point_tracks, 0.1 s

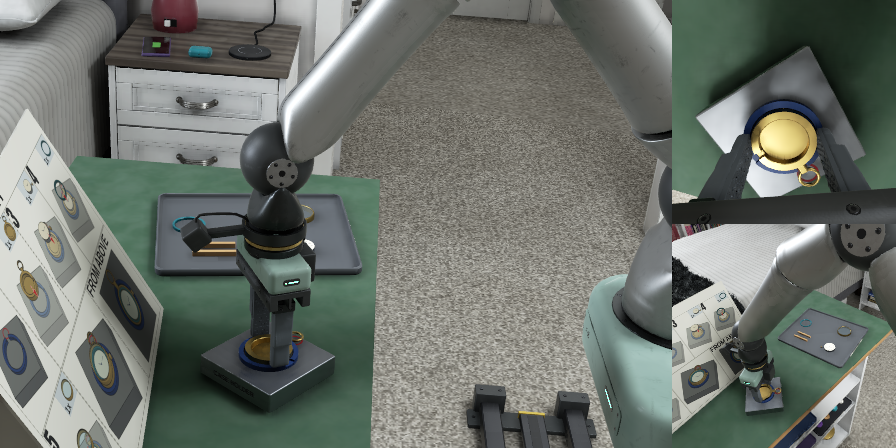R -75 132 1210, -6 89 45, -40 -43 81, 53. Base. Camera 708, 6 -89 -45
0: (272.4, 246.0, 1.157)
1: (280.0, 356.7, 1.181)
2: (257.6, 323.0, 1.240)
base: (0.000, 0.000, 0.000)

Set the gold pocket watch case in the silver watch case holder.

0: (272.4, 246.0, 1.157)
1: (282.0, 359.6, 1.176)
2: (255.9, 320.4, 1.245)
